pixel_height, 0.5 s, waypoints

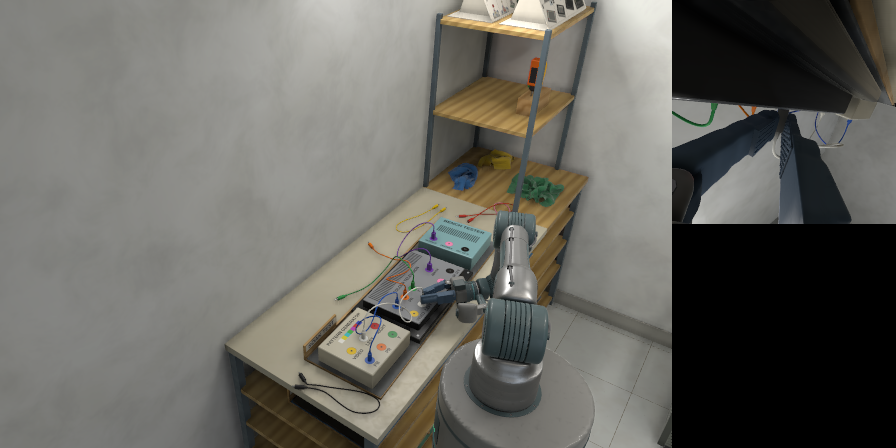R 269 1234 1422, -99 10 -10, 10 0 -100, 8. Base. Camera 1325, -1 55 83, 100 2 0

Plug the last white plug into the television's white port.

R423301073500500500498 B500500500
